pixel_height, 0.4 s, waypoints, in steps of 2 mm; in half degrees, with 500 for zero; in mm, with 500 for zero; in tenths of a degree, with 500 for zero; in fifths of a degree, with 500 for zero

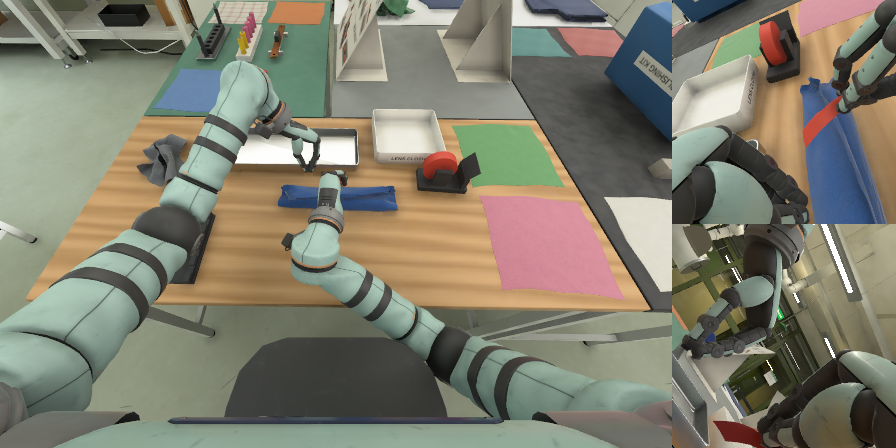R 7 424 356, 31 64 71, 0 -74 67, 0, tips 12 38 105, 19 41 105, 2 39 106. L -65 438 416, 0 95 -31, -90 -13 -41, 0, tips 13 -35 104, 18 -43 105, 4 -41 105. Base. Head 0 52. Camera 1348, 0 86 51, 100 0 0

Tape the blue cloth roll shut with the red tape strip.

R338183462500500500500t503522490i497487493m503492495 L307167455500500500500t501497499i500502499m500501500 B500500500
